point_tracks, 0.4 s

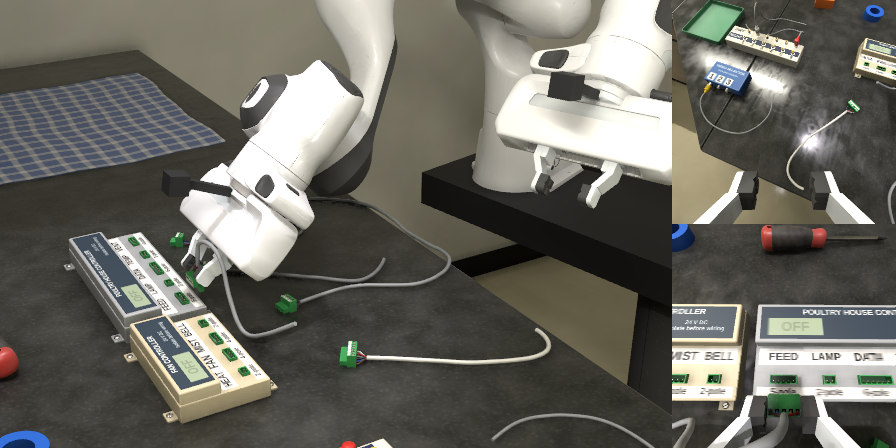R -162 52 1186, -61 80 -1, -48 -36 80, 24. L 235 -37 1021, -44 88 -20, -77 -25 58, 38. Camera 598, -2 -91 -42
0: (259.5, 185.9, 1.187)
1: (205.2, 274.1, 1.169)
2: (191.1, 259.3, 1.204)
10: (610.7, 86.7, 1.045)
11: (539.9, 180.2, 1.038)
12: (591.6, 193.5, 1.004)

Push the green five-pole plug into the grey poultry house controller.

0: (252.8, 187.2, 1.183)
1: (194.3, 271.5, 1.174)
2: (188.0, 264.8, 1.190)
10: (610.8, 86.5, 1.045)
11: (540.0, 180.0, 1.038)
12: (591.7, 193.3, 1.004)
